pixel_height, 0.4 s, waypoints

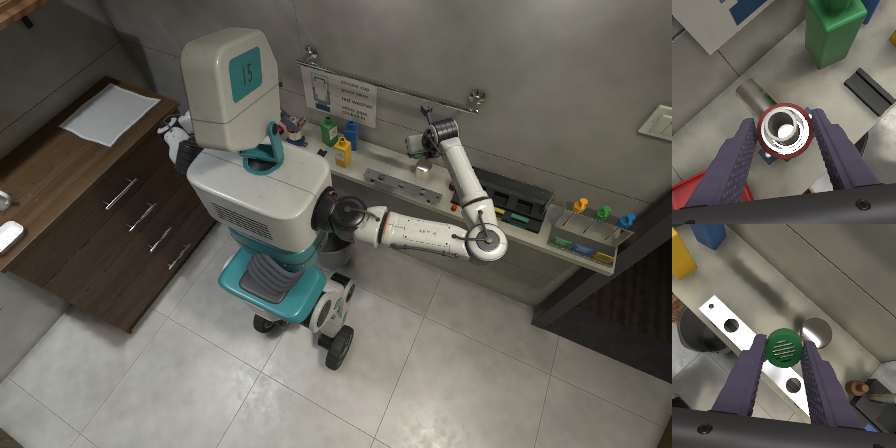R 207 906 824, -8 85 52, 99 0 15, 36. L -229 1012 1094, 43 87 23, 46 1 -89, 56. Base. Camera 1111, -5 85 53, 100 6 0

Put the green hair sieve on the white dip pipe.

R417152206500499500495 L292124093501500496498 B500500500
